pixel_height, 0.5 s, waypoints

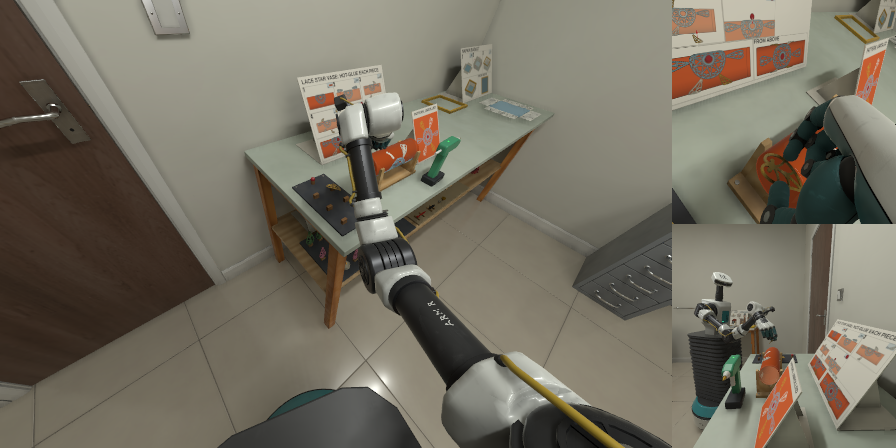R 110 356 623, -14 97 20, 38 -14 91, 10, tips 18 28 106, 18 63 108, 6 43 68, -10 41 61, -21 40 55. Base. Camera 502, 5 74 67, 100 -6 0

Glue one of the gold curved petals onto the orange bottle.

R390151133523498517496t500502499i500497499m500500500r500500500l501500500 B500500500
